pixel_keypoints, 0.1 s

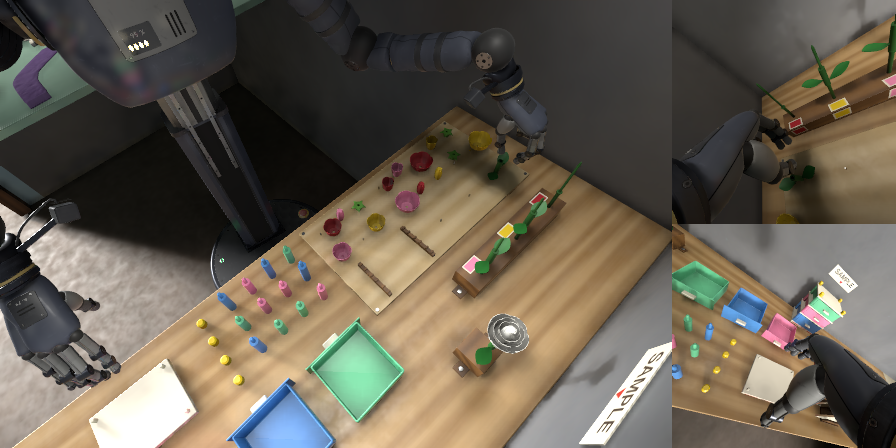R -365 174 556, 10 51 85, 54 70 -48, 96, tips 15 -12 123, 21 106 124, 4 106 125, -13 107 122, -28 104 102. L 377 -153 773, 9 52 85, -80 -47 38, 22, tips 15 -28 125, 23 -66 125, 7 -65 125, -10 -41 66, -21 -39 59. Base. Camera 742, -10 -51 -85

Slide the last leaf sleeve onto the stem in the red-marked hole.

R204631500 L687326555659383548678393549t500500500i500500500l500500500 B500500500
